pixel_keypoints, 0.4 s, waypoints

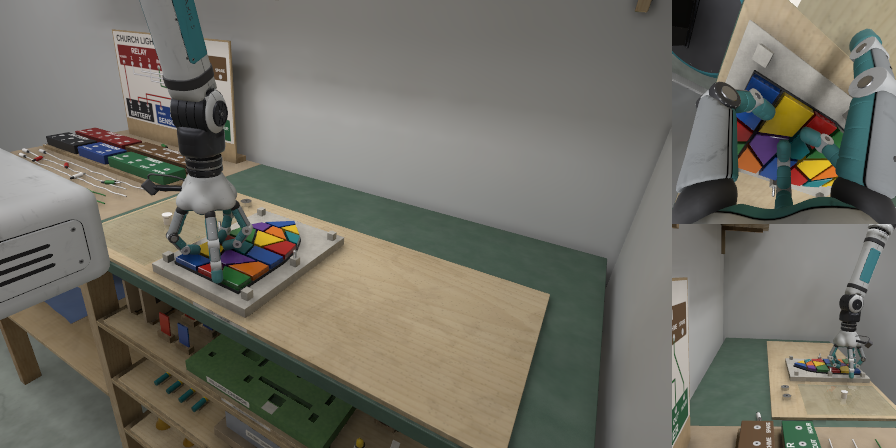R -230 45 770, -5 90 44, 80 -23 56, 40, tips 0 -29 133, 99 -32 139, 17 22 134, -16 22 132, -100 -32 139. Base. Camera 438, 5 -90 -44

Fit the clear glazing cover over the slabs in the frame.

R370434492357533490393519496t500497500i512496491m503504500r497504501l490497492 B500500500
